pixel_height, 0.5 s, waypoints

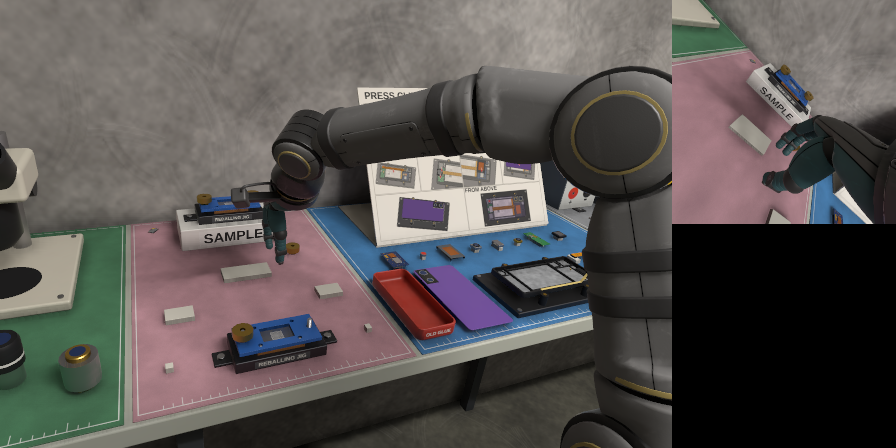R -64 341 612, 1 100 -2, -30 2 95, 34, tips 13 16 105, 20 63 106, 5 63 106. Base. Camera 407, 3 43 90, 100 -7 0

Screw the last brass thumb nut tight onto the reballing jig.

R291220066501391503502t500500500i500501500m500500500 B500500500
